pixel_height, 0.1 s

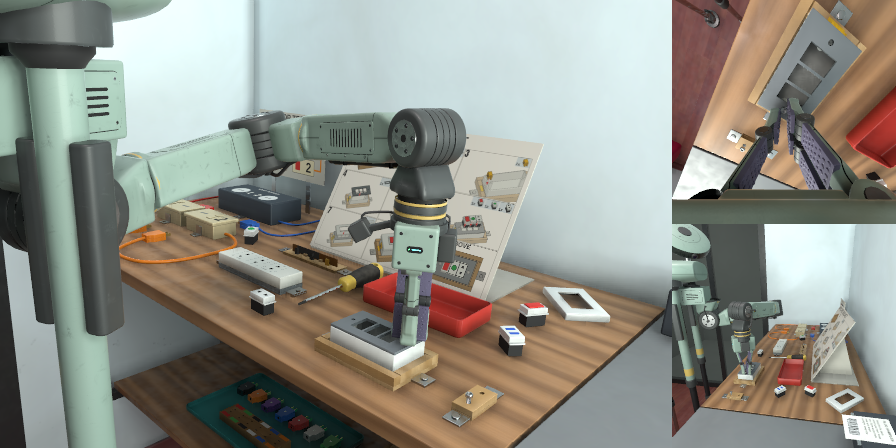R 108 324 681, 0 100 0, 20 0 98, 8. Base. Camera 384, 1 27 96, 100 -4 0

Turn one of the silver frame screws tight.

R407329060499556500498 B500500500
